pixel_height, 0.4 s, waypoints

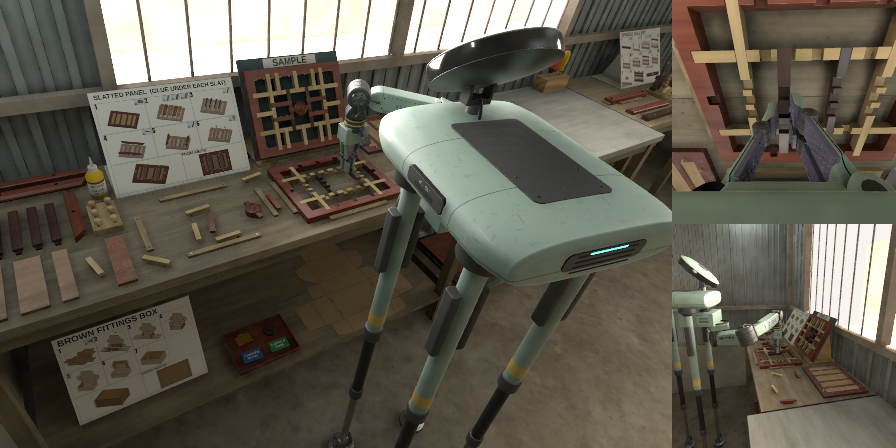R 127 789 1281, 0 100 1, -86 1 -50, 13. Base. Camera 861, 7 63 77, 99 -11 0

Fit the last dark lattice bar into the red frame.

R344168055500497501487 B500500500
